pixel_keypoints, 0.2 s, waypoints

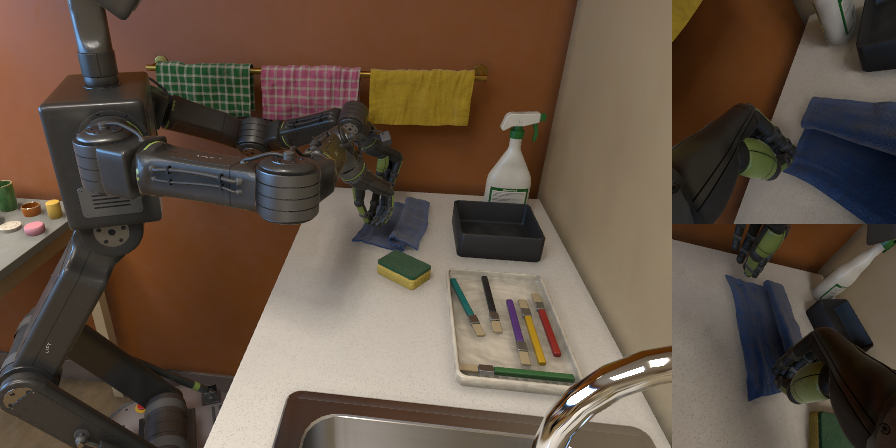R 76 -11 1145, -1 89 45, 85 -23 48, 0, tips 14 43 123, 23 54 126, 3 51 125, -13 52 122, -28 54 109. L 135 -97 1316, 0 89 46, -82 26 -51, 0, tips 13 -41 123, 22 -49 125, 3 -52 126, -13 -52 122, -28 -54 109. Base. Camera 1483, 0 -89 -46

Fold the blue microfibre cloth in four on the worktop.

R532421510520501497540489522t500473501i499524499m500525500r501523500l500522501 L551384501539454492558445510t501525500i501472501m500477500r500478499l499476500 B500500500
